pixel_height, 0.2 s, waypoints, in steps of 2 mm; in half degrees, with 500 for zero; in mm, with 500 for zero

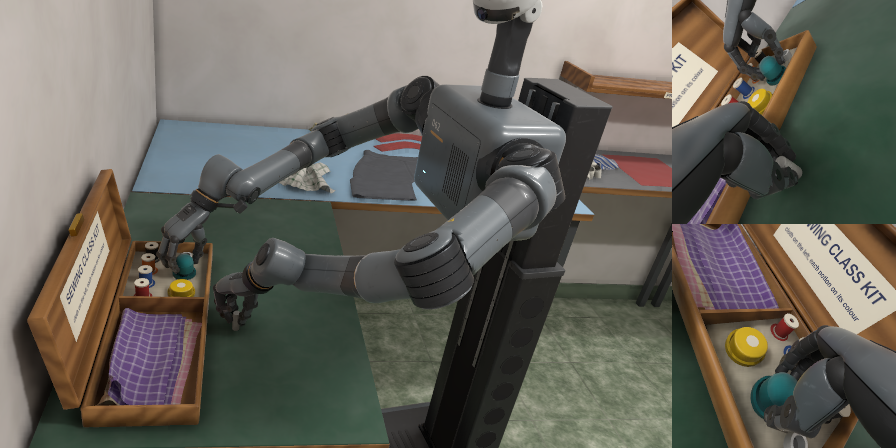R -259 772 1140, 0 100 1, -75 0 -66, 36, tips 17 20 123, 26 72 125, 6 71 124, -13 42 57. L -114 791 986, 0 100 -1, 84 0 -55, 7, tips 16 -35 124, 25 -59 126, 6 -58 124, -14 -43 56. Camera 1625, 6 48 87, 99 -12 0

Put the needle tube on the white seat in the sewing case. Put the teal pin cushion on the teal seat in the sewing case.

R183262424500500500485t501510498i499494499m500494498r500499500 L236315417500500500493t502487497i499509497m500504498r500500500
